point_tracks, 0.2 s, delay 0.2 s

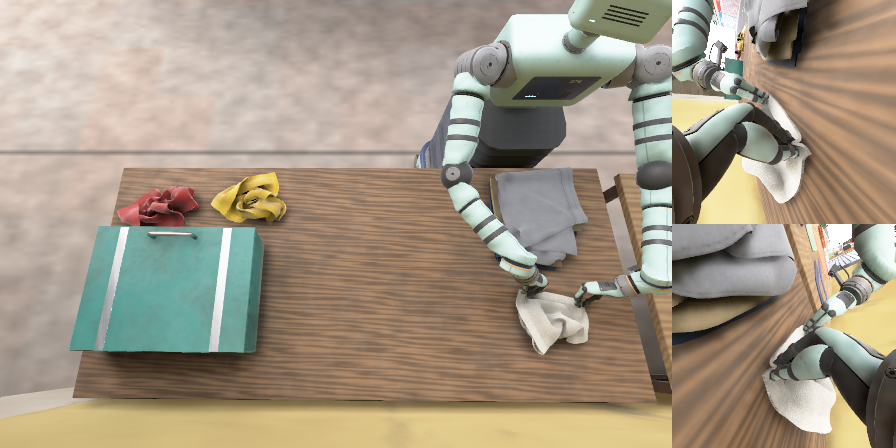R 581 204 1106, 0 63 78, 100 4 -3, 0, tips 12 33 106, 18 45 106, 5 46 107. L 738 238 1091, -13 74 66, 96 26 -10, 0, tips 13 -30 105, 17 -43 106, 4 -43 106. Base. Camera 1135, -1 -33 -94
0: (543.0, 269.0, 1.013)
1: (522.1, 289.8, 1.106)
2: (528.8, 290.1, 1.106)
3: (0.012, 0.033, 0.106)
4: (0.018, 0.045, 0.106)
5: (0.005, 0.046, 0.107)
10: (604.8, 276.3, 1.012)
11: (583.4, 303.0, 1.090)
12: (576.5, 301.0, 1.092)
13: (0.013, -0.030, 0.105)
14: (0.017, -0.043, 0.106)
15: (0.004, -0.043, 0.106)
base: (0.000, 0.000, 0.000)

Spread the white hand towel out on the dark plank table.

0: (550.0, 266.3, 0.978)
1: (527.8, 288.0, 1.072)
2: (534.6, 288.3, 1.071)
3: (0.018, 0.073, 0.084)
4: (0.016, 0.021, 0.093)
5: (0.004, 0.030, 0.098)
10: (613.9, 273.2, 0.978)
11: (591.2, 300.9, 1.056)
12: (584.1, 299.0, 1.058)
13: (0.017, -0.067, 0.084)
14: (0.015, -0.020, 0.093)
15: (0.004, -0.030, 0.098)
